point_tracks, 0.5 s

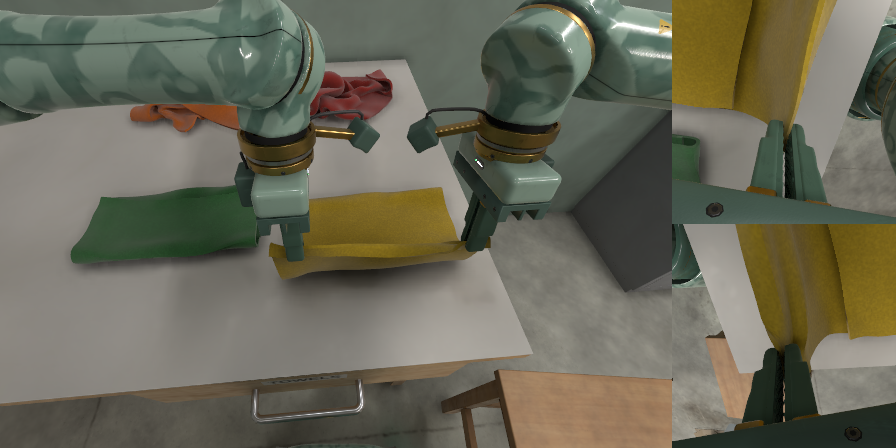R 172 18 382, 2 76 65, -9 -64 76, 4. L -50 29 374, 2 75 66, 8 65 -75, 4. Base. Head 0 54. Camera 1227, 0 -58 -81
0: (505.9, 148.6, 0.304)
1: (477.1, 243.9, 0.372)
2: (468.9, 230.8, 0.391)
10: (280.2, 159.1, 0.295)
11: (293.8, 253.8, 0.365)
12: (294.1, 239.6, 0.383)
base: (0.000, 0.000, 0.000)
head: (-0.001, 0.948)

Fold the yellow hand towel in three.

0: (469.0, 105.6, 0.368)
1: (455.5, 198.9, 0.421)
2: (449.0, 191.8, 0.441)
10: (282.4, 113.1, 0.358)
11: (293.0, 207.2, 0.413)
12: (293.6, 199.7, 0.431)
head: (-0.001, 0.950)
